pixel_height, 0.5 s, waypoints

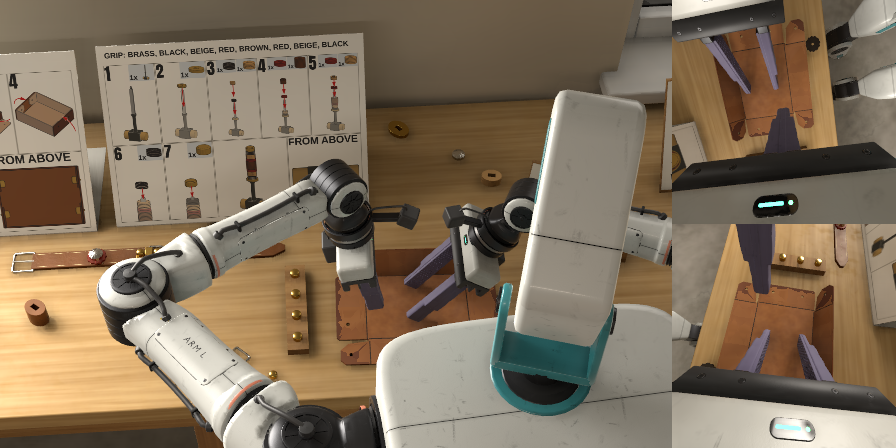R 101 1385 996, -57 82 -1, -2 0 100, 52. L 35 1328 951, 19 98 1, 2 1 -100, 0. Base. Camera 1407, -1 77 64, 100 2 0

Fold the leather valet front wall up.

R415298015500500500530 L347348062499500506500 B500500500
